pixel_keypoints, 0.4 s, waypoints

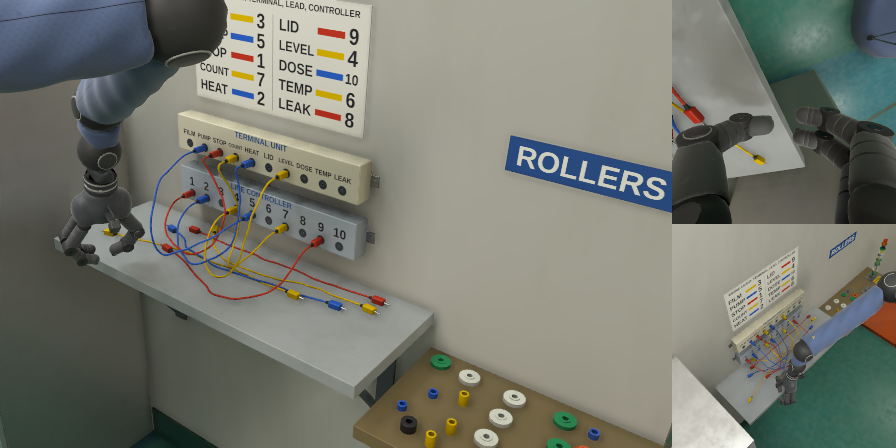R -477 63 1347, -20 74 64, -85 19 -48, 23, tips 0 -24 159, 15 22 160, -15 22 160. Base. Camera 697, 5 -90 -43

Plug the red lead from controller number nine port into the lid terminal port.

R293477528304537527281545525t500500500i500500500m500500500 B500500500
